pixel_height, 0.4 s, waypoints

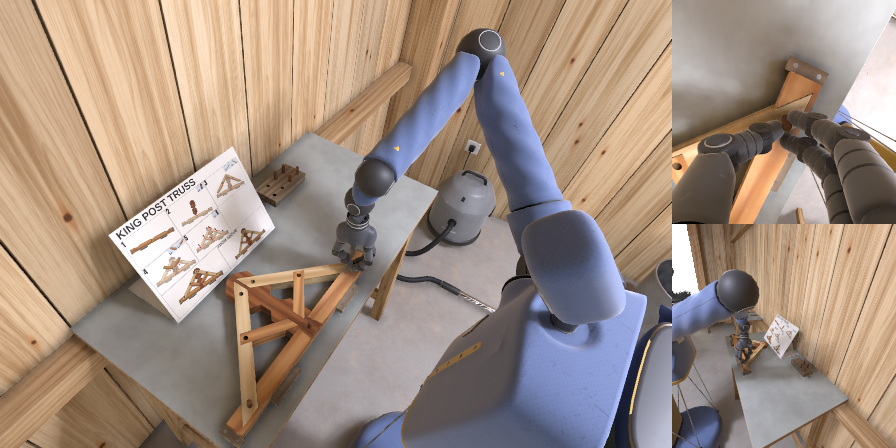R 146 961 711, 7 100 2, 98 -6 -20, 0, tips 0 -11 176, 15 13 179, -15 6 176. Base. Camera 1024, 7 74 66, 100 -10 0

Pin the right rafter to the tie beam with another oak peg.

R352262059500500500500t500505498i500489496m500500500 B500500500
